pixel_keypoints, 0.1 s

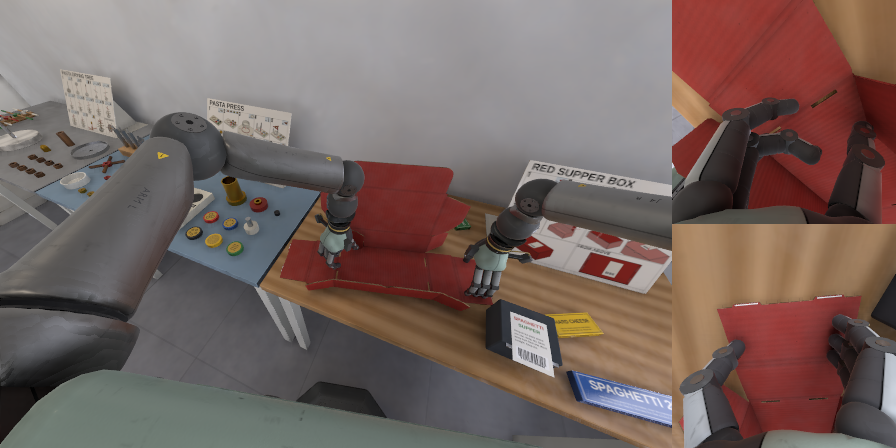R 412 153 686, 0 67 74, -15 73 -66, 98, tips 0 -56 144, 23 61 146, 0 60 146, -23 60 146. L -6 112 709, -9 71 70, 80 -37 47, 50, tips 0 90 137, 23 6 137, 0 22 97, -23 1 140. Base. Camera 631, 0 -67 -74

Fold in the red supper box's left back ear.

R649546525627558513636603527t500503501i500497501m500495501r500495501 L497515497504546499482561496t500503498i500500501m500500500r500501499 B500500500
